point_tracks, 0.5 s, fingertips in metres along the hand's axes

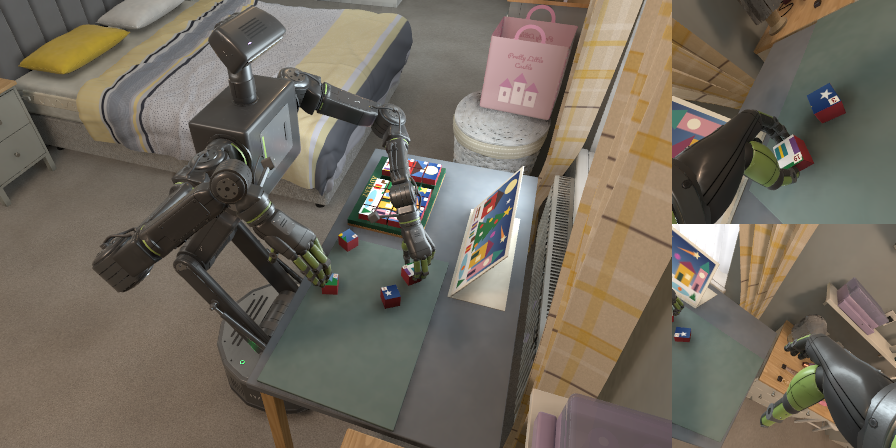R -73 82 994, 4 74 68, 93 22 -29, 96, tips 15 -12 123, 21 106 124, 4 106 125, -13 107 122, -28 104 102. L 223 131 1463, 4 73 68, -40 -61 68, 43, tips 15 -16 125, 23 -74 125, 6 -74 126, -10 -40 66, -22 -39 60. Base. Camera 1909, -4 -73 -68
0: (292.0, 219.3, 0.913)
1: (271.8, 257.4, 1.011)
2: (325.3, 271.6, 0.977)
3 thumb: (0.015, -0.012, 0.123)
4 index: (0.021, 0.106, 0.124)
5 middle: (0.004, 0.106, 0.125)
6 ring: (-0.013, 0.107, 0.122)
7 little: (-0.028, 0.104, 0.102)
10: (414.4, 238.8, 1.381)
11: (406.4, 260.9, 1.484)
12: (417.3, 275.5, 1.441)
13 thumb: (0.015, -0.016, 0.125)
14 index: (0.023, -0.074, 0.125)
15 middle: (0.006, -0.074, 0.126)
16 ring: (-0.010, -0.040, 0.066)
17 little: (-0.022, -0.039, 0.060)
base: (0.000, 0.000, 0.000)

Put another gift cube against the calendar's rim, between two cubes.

0: (292.1, 219.3, 0.913)
1: (271.8, 257.4, 1.011)
2: (325.3, 271.6, 0.977)
10: (414.9, 232.8, 1.366)
11: (408.2, 257.5, 1.463)
12: (416.2, 268.1, 1.432)
13 thumb: (0.016, -0.032, 0.122)
14 index: (0.023, -0.068, 0.124)
15 middle: (0.006, -0.067, 0.124)
16 ring: (-0.009, -0.040, 0.061)
17 little: (-0.021, -0.039, 0.057)
